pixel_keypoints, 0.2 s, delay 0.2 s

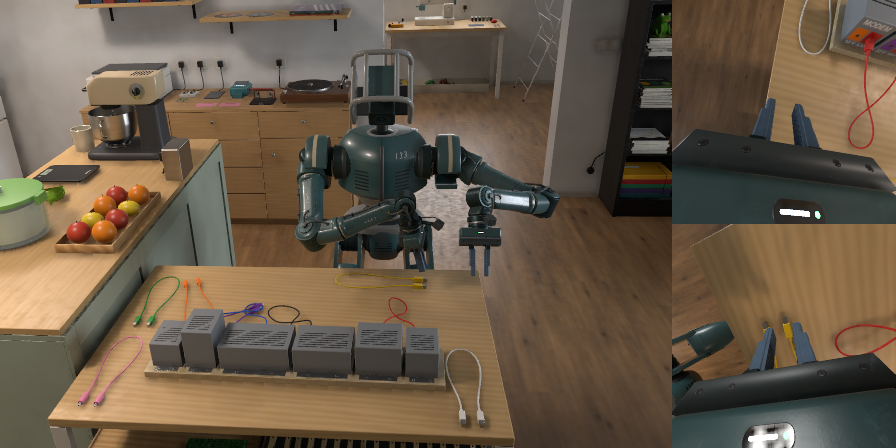R 259 122 1861, 29 87 39, -21 46 -86, 25. L 396 132 1708, -3 99 -13, -99 -2 12, 25. Base. Camera 1020, -4 -90 -44

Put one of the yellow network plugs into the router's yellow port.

R578508499586556501585567501 L642505500 B500500500
